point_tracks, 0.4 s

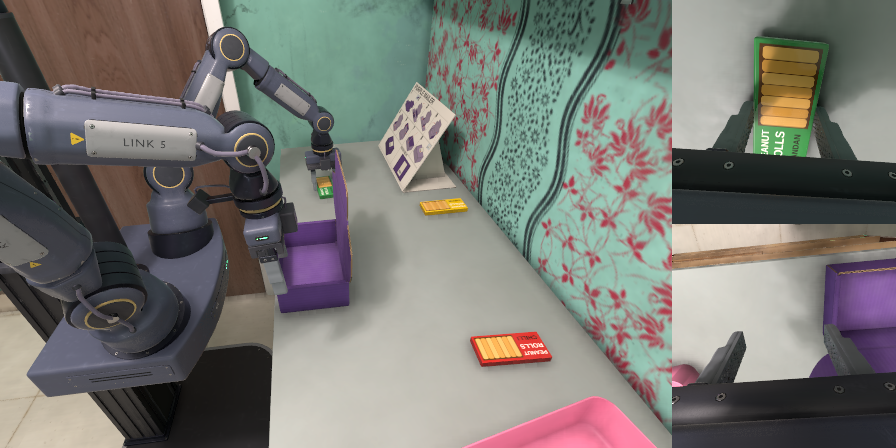R -93 73 589, 13 80 58, -11 -57 81, 78. L -37 -131 1196, 4 81 58, 98 -15 15, 57. Base. Camera 1402, -4 -81 -58
0: (261.1, 206.9, 0.519)
1: (278.6, 288.2, 0.549)
2: (279.7, 248.5, 0.629)
10: (321.8, 150.9, 1.127)
11: (335.2, 182.6, 1.202)
12: (312.8, 185.7, 1.191)
base: (0.000, 0.000, 0.000)

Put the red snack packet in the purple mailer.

0: (285.5, 202.4, 0.481)
1: (306.3, 289.4, 0.511)
2: (304.1, 246.7, 0.591)
10: (319.5, 132.6, 1.088)
11: (332.1, 166.7, 1.162)
12: (311.9, 169.4, 1.152)
